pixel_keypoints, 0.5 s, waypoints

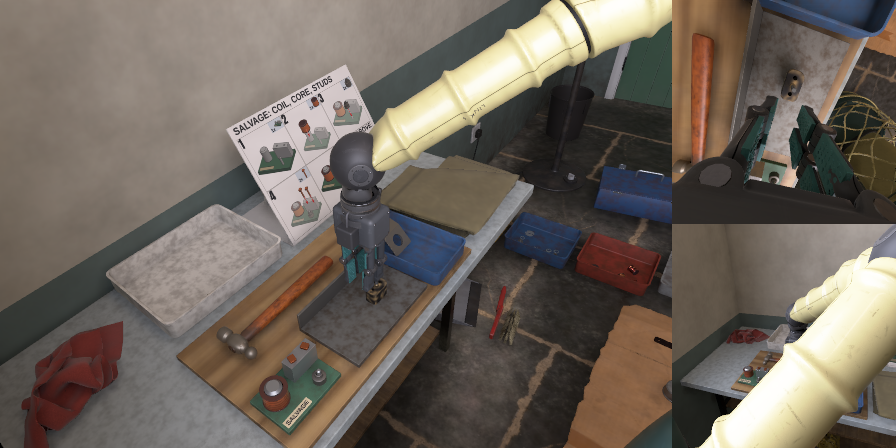R 50 86 850, 7 78 62, 79 34 -52, 27. Camera 718, -8 -78 -62

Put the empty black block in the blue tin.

R537479525528549523549563523
